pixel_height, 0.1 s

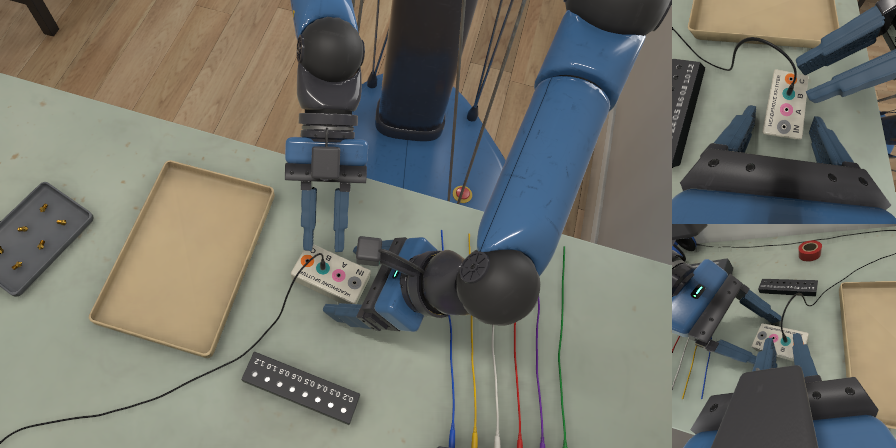R -10 640 288, -3 58 -82, -100 0 4, 26. L 25 677 246, -58 76 28, 44 0 90, 76. Camera 697, 1 90 44, 100 -1 0

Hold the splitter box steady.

R322244053500500500501 L351282020500500500460
